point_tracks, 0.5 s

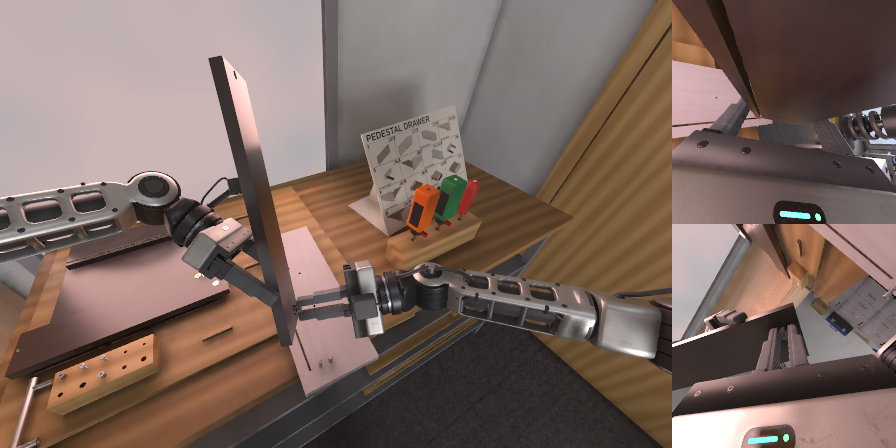R -51 138 425, -98 18 1, 18 98 9, 12. L -94 89 399, 79 60 15, 4 20 -98, 87. Base. Camera 540, 0 -75 -66
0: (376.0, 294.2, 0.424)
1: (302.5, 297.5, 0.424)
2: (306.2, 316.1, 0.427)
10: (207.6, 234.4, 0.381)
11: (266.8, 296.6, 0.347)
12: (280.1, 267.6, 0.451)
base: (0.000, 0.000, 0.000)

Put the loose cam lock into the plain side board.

0: (374.1, 295.2, 0.424)
1: (301.3, 302.0, 0.424)
2: (303.6, 313.5, 0.426)
10: (207.2, 234.1, 0.380)
11: (268.1, 293.0, 0.356)
12: (279.0, 269.3, 0.441)
